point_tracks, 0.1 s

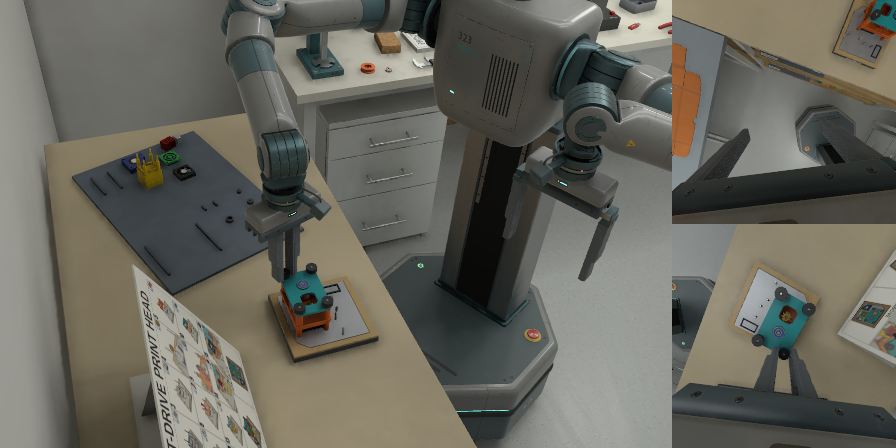R -94 85 1329, -4 76 65, -77 39 -50, 20. L 342 42 1178, -4 75 66, -74 -46 49, 128. Base. Camera 1043, 4 -75 -66
0: (283.0, 219.7, 1.250)
1: (292.1, 264.9, 1.339)
2: (274.6, 274.1, 1.319)
10: (564.1, 191.5, 1.099)
11: (506.8, 227.8, 1.214)
12: (587.3, 271.9, 1.142)
base: (0.000, 0.000, 0.000)

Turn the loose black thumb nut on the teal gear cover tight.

0: (283.0, 219.8, 1.250)
1: (292.5, 262.3, 1.344)
2: (274.5, 276.8, 1.314)
10: (564.1, 191.3, 1.099)
11: (506.8, 227.8, 1.214)
12: (587.4, 271.7, 1.142)
